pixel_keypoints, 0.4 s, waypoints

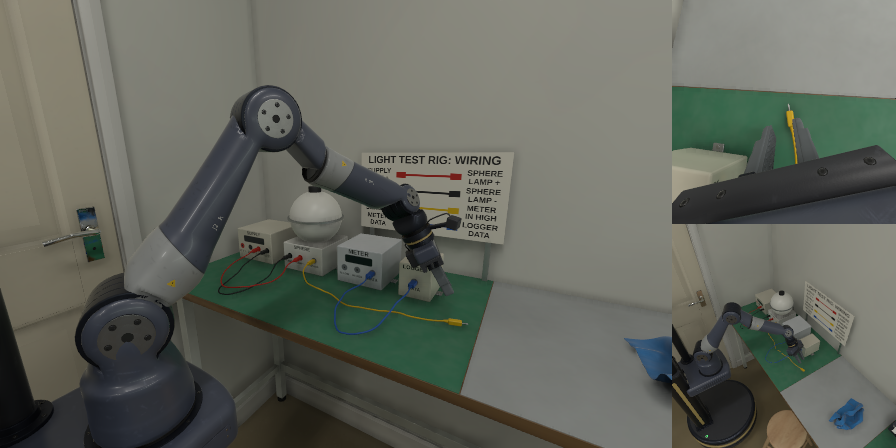R 254 143 723, 50 86 12, -19 24 -95, 25. Base. Camera 412, -2 -97 -24

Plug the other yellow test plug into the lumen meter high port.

R594548503619609493620623494 B500500500
